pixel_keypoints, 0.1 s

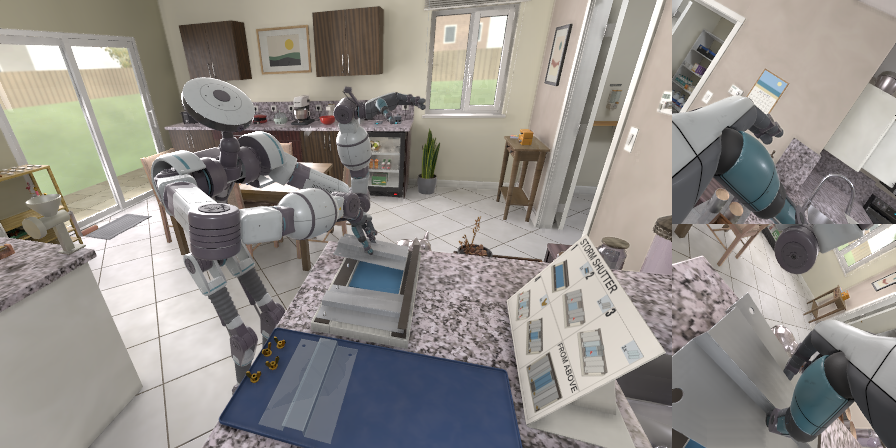R 137 81 1257, 43 86 28, 29 -43 85, 27, tips 23 25 153, 24 90 155, 9 56 78. L 254 -406 1187, 57 54 -62, -80 53 -27, 119, tips 21 14 152, 30 -130 154, 6 -130 154. Base. Camera 731, -5 -90 -44

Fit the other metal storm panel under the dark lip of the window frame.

R522495505533539511535532500t504535490i504465489m500500500 L547315500 B500500500
